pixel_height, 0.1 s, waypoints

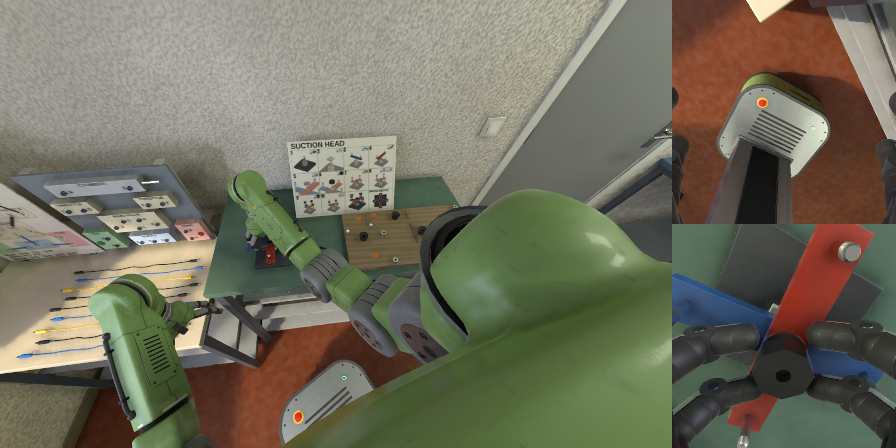R -231 654 439, 0 100 0, -81 0 -59, 26, tips 18 -21 130, 18 21 130, -18 21 131, -18 -21 131. L -386 662 145, 0 100 0, 44 0 90, 126, tips 18 74 147, 18 -74 147, -18 -74 147, -18 74 147. Base. Head -35 52. Camera 732, 0 79 62, 100 0 0

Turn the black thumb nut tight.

R269240078501425500501t500500500i500500501m500500500r500500500 L193332070500500500500 B500500500 E502500
